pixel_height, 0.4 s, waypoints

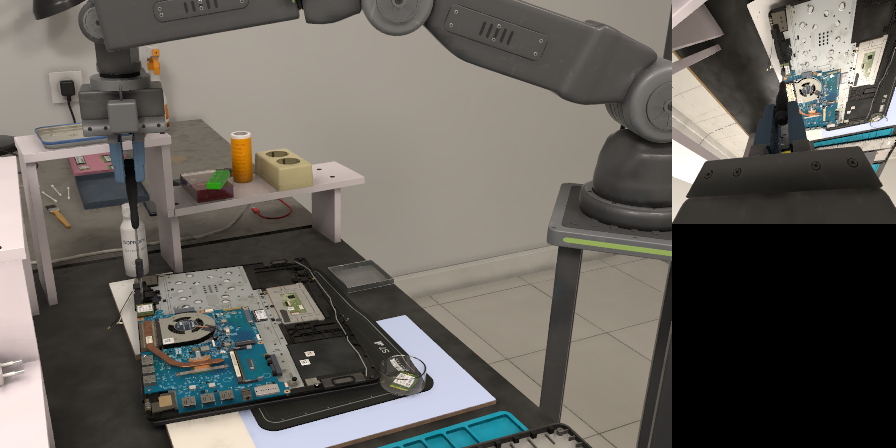R -258 262 861, -1 100 0, 97 1 25, 13. Camera 477, 0 36 93, 100 0 0

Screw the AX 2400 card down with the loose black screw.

R131168215501399500494
